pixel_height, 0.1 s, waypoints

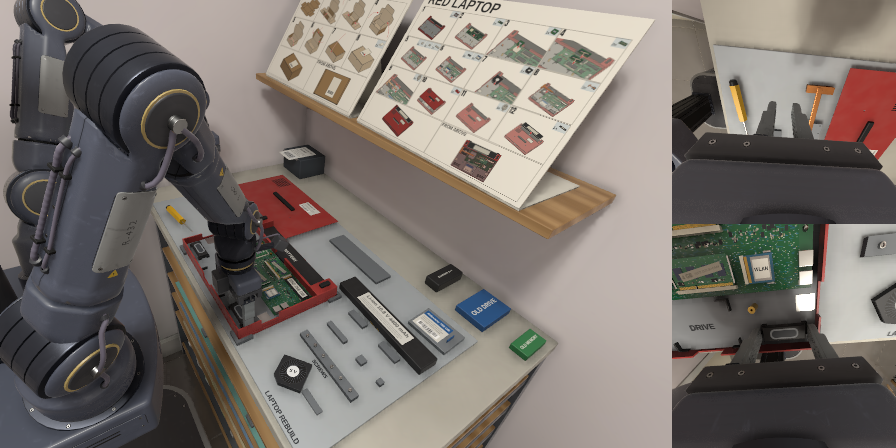R -140 582 531, 0 100 0, 59 0 -81, 66. L -346 517 975, 0 100 0, 81 0 59, 22. Base. Camera 620, 5 55 83, 100 -10 0

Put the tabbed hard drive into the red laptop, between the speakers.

R240308038500500500500 L200174103 B500500500
